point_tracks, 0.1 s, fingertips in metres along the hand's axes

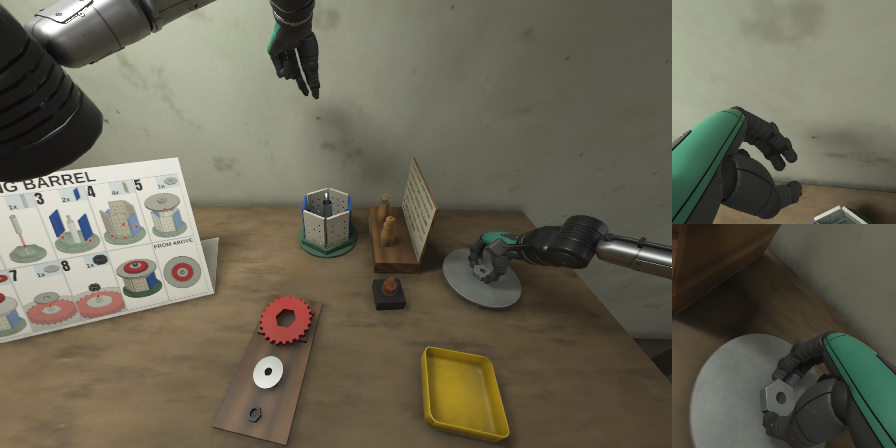R 338 106 581, 0 76 65, -7 -65 76, 31, tips 15 23 124, 24 69 126, 7 69 125, -10 40 64, -21 39 57. L -50 -277 513, 21 64 74, 46 60 -65, 18, tips 15 -30 125, 24 -63 125, 6 -63 126, -10 -41 66, -21 -39 59. Base. Head 0 36. Camera 495, 0 -76 -66
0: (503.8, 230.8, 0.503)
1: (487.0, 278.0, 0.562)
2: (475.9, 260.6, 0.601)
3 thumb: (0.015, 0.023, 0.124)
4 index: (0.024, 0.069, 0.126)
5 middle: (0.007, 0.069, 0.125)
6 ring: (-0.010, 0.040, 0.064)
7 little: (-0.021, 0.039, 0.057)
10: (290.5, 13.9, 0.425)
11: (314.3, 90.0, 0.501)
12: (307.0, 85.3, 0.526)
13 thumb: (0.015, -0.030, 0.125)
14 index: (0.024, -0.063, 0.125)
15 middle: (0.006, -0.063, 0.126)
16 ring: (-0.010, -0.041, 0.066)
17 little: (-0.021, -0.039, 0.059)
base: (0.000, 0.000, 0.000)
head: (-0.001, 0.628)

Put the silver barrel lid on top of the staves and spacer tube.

0: (507.6, 225.3, 0.492)
1: (488.2, 271.2, 0.557)
2: (480.1, 259.0, 0.584)
3 thumb: (0.017, 0.045, 0.118)
4 index: (0.022, 0.055, 0.122)
5 middle: (0.006, 0.059, 0.121)
6 ring: (-0.010, 0.040, 0.061)
7 little: (-0.020, 0.039, 0.056)
10: (290.5, 13.9, 0.424)
11: (314.3, 90.0, 0.501)
12: (307.0, 85.3, 0.526)
14 index: (0.024, -0.062, 0.125)
